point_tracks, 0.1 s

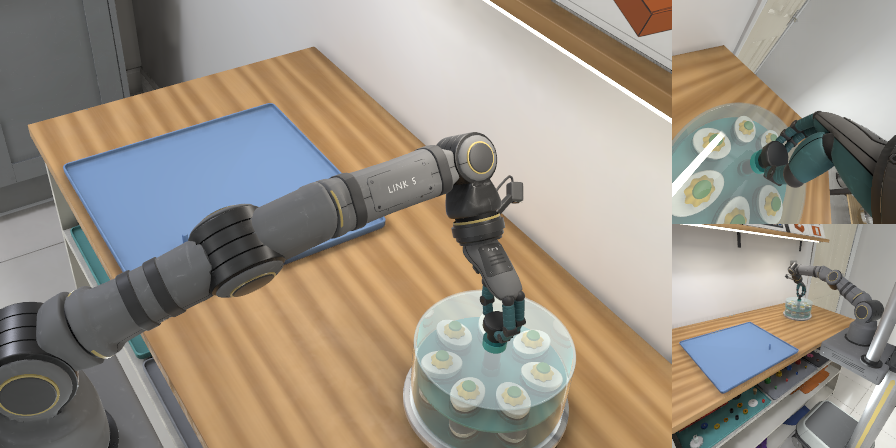R 208 125 1184, 0 77 64, 36 60 -71, 30, tips 12 17 105, 20 60 106, 4 59 105. Base. Camera 1021, 0 -77 -64
0: (507.7, 250.6, 1.107)
1: (487.1, 307.2, 1.202)
2: (505.8, 333.2, 1.166)
3: (0.012, 0.017, 0.105)
4: (0.020, 0.060, 0.106)
5: (0.004, 0.059, 0.105)
base: (0.000, 0.000, 0.000)

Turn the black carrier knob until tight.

0: (508.8, 251.1, 1.108)
1: (490.4, 311.4, 1.197)
2: (504.3, 329.5, 1.173)
3: (0.015, 0.024, 0.104)
4: (0.020, 0.056, 0.105)
5: (0.004, 0.057, 0.104)
